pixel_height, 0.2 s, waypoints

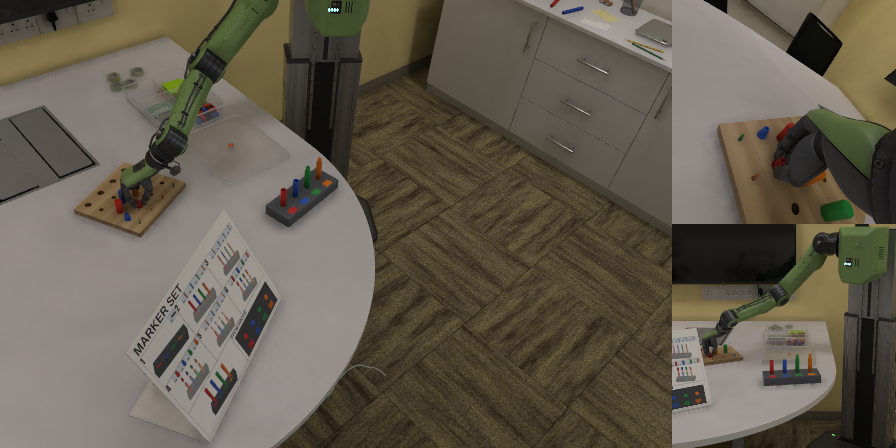R -471 1211 1269, -7 100 -2, -95 -7 -31, 6, tips 15 33 124, 24 55 125, 6 53 125, -10 40 66. Base. Camera 1247, 6 70 71, 100 -8 0

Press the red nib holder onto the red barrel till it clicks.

R137201036500500500494t501513496i499496498m500497498r500500497 B500500500
